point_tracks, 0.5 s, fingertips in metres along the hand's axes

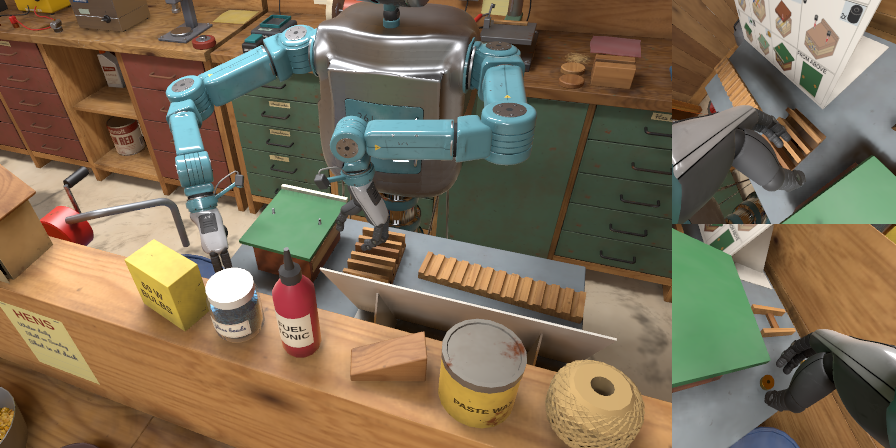R -239 95 1126, 8 75 66, 22 63 -75, 38, tips 15 20 125, 24 74 125, 7 73 126. L 38 23 1087, -36 58 73, -84 -54 1, 49, tips 15 -15 124, 24 -78 125, 6 -79 125. Base. Camera 835, -6 -76 -64
0: (211.7, 225.6, 1.048)
1: (224.1, 257.9, 1.148)
2: (225.8, 276.4, 1.104)
3 thumb: (0.015, 0.020, 0.125)
4 index: (0.024, 0.074, 0.125)
5 middle: (0.007, 0.073, 0.126)
10: (377.3, 198.4, 1.000)
11: (339.4, 225.0, 1.088)
12: (367.1, 242.7, 1.087)
13 thumb: (0.015, -0.015, 0.124)
14 index: (0.024, -0.078, 0.125)
15 middle: (0.006, -0.079, 0.125)
base: (0.000, 0.000, 0.000)

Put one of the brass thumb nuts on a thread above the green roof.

0: (215.1, 227.9, 1.045)
1: (225.0, 261.4, 1.143)
2: (228.5, 279.3, 1.100)
3 thumb: (0.015, 0.020, 0.124)
5 middle: (0.007, 0.073, 0.125)
10: (377.2, 198.5, 1.000)
11: (339.4, 225.1, 1.088)
12: (367.1, 242.7, 1.087)
13 thumb: (0.015, -0.015, 0.125)
